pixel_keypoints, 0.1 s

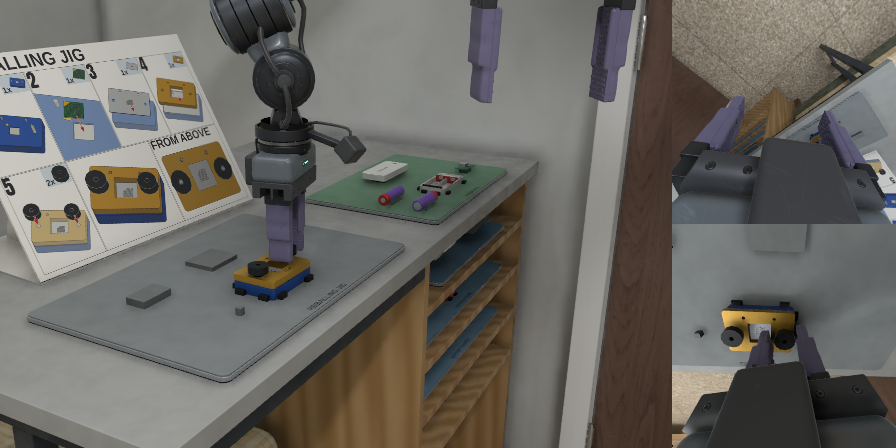R -61 27 951, 0 95 32, 28 -31 91, 31. L 171 -114 635, -2 94 34, -99 3 -14, 94. Camera 382, 0 -95 -32

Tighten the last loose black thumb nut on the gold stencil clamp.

R448390500444539503456522498 L722102500
